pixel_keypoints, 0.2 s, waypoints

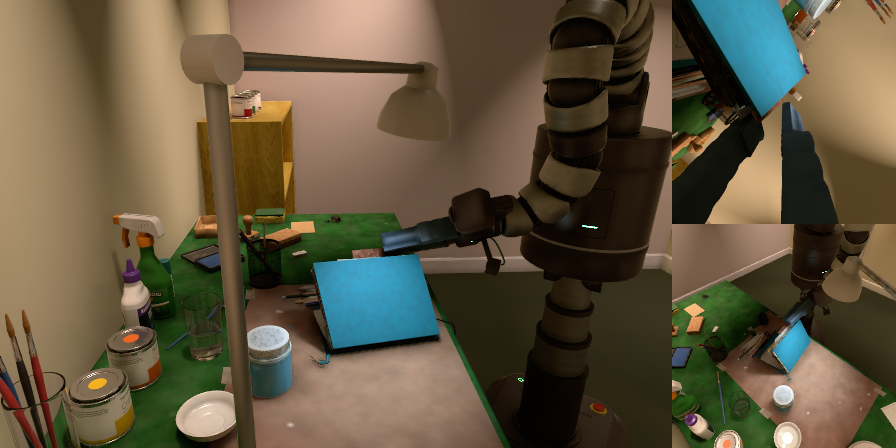R 101 36 894, -98 21 6, -12 -29 -95, 26. Camera 523, 0 -94 -34

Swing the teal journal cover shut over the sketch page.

R602508538545536536543525548
